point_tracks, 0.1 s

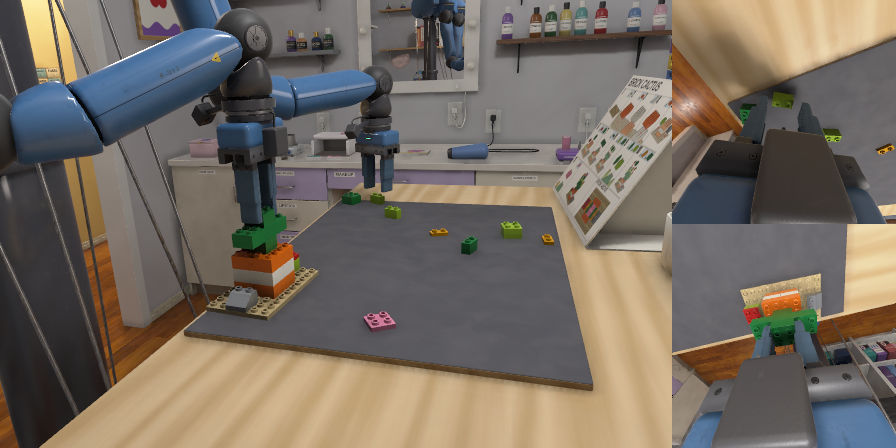R -107 -19 722, 5 96 29, -38 28 -88, 30. L 96 -90 1188, 5 95 30, 63 20 -75, 45. Base. Camera 321, -5 -95 -29
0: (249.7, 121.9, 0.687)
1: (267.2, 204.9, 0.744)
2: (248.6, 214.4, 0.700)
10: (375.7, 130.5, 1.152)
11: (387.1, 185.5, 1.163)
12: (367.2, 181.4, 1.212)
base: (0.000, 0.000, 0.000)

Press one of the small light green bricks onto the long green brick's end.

0: (251.1, 129.1, 0.690)
1: (262.8, 214.1, 0.733)
2: (255.5, 218.0, 0.716)
10: (375.2, 134.7, 1.154)
11: (386.1, 189.4, 1.167)
12: (367.3, 185.4, 1.213)
